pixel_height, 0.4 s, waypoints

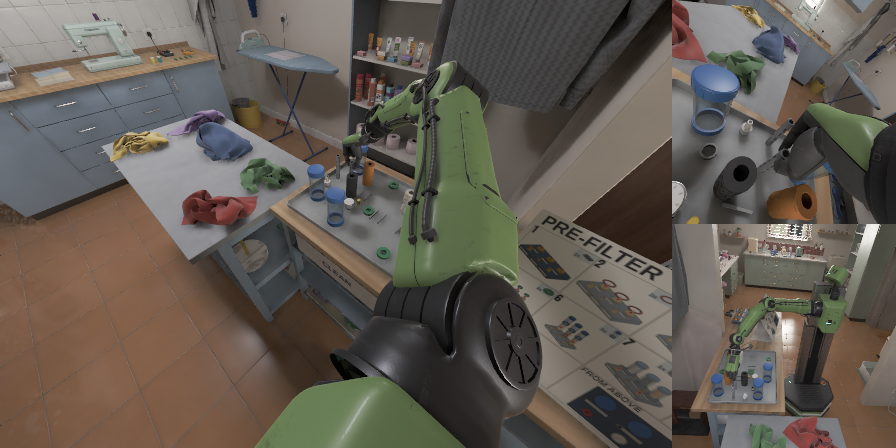R 57 466 705, 0 100 0, -66 0 75, 4, tips 15 32 124, 16 58 125, 7 44 68, -10 40 60. Base. Head -49 48. Camera 565, 0 75 66, 100 0 0

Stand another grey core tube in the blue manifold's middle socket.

R349155133500485502496t501512496i502489496m500500496r500501498 B500500500 E500500
